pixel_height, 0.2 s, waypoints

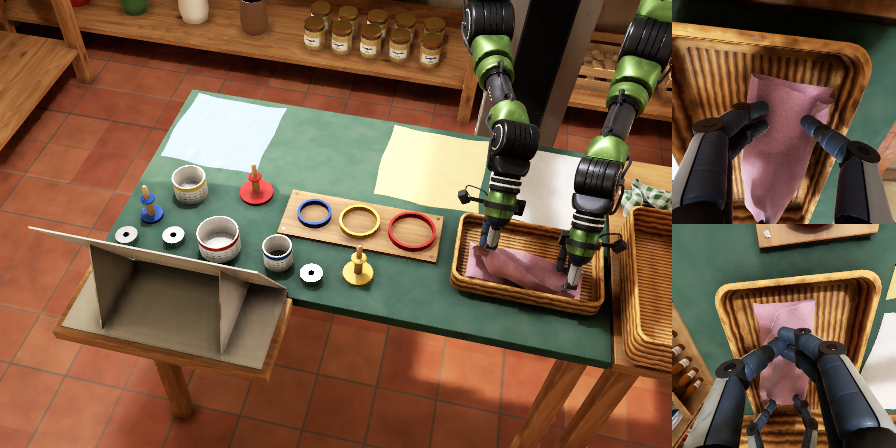R 337 1109 889, -1 100 -4, 23 4 97, 0, tips 0 -5 145, 12 2 147, -12 2 147. L 498 1150 834, 0 100 0, -23 0 -97, 35, tips 0 27 144, 12 -25 147, -12 -25 147. Base. Camera 1187, 1 76 65, 100 -1 0

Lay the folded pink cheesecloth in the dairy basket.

R488242078t500532477i500474484m500473483 L563279026501500500499t500499500i500501500m500500500 B500500500
